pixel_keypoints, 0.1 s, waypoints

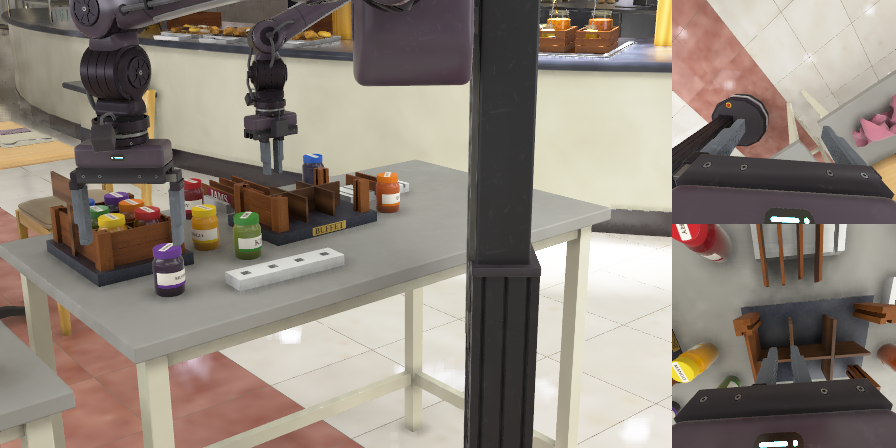R -140 -123 1972, 2 96 29, 79 -19 58, 18. L -261 14 1141, 2 96 29, -99 -1 10, 110. Base. Camera 586, -2 -96 -29

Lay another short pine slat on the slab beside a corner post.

R460326534455406534468403533 L289376500 B500500500
